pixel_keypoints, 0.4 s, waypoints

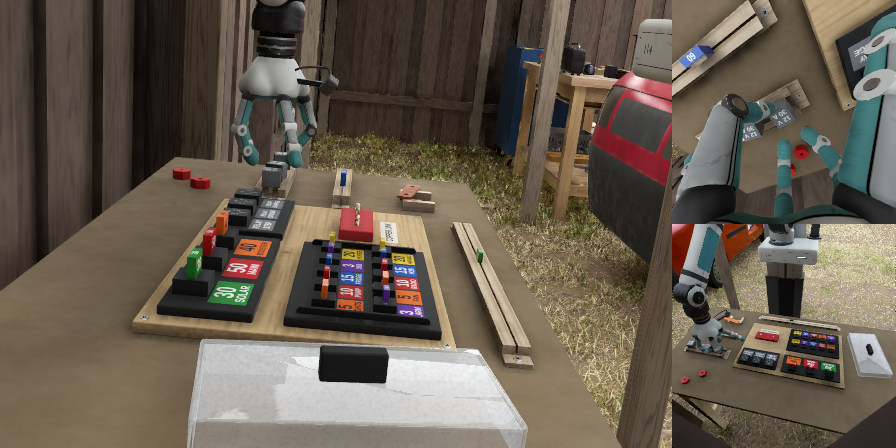R -102 -107 1220, -8 96 26, -99 -6 -9, 45, tips 0 -31 147, 113 -37 129, 18 25 147, -18 25 147, -113 -36 129. Base. Camera 1153, 8 -96 -26

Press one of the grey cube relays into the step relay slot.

R435302506452419504413417506t500500500i501499499m500500500r500500500l500500500
